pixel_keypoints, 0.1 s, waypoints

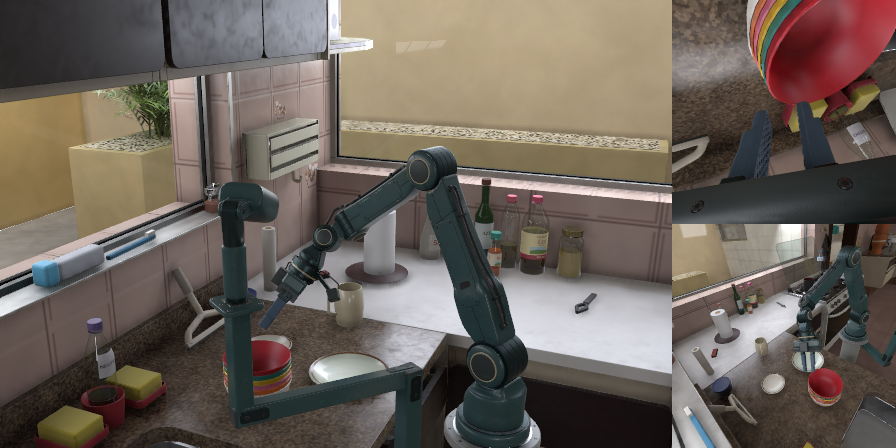R -148 208 1472, -59 81 2, -3 1 -100, 24. Camera 782, 0 -96 -29

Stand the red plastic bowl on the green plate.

R462582502430647502428651502
